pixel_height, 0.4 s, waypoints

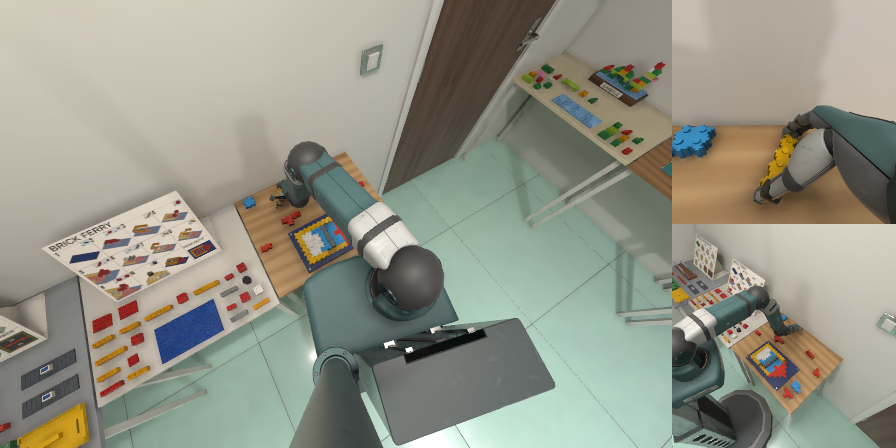R -263 972 590, -52 85 -1, -2 0 100, 88, tips 15 -5 124, 21 98 125, 4 98 125. Base. Camera 994, 0 91 42, 100 0 0

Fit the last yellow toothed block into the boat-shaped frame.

R278195022501520531499t500501500i500500500m500499500 B500500500
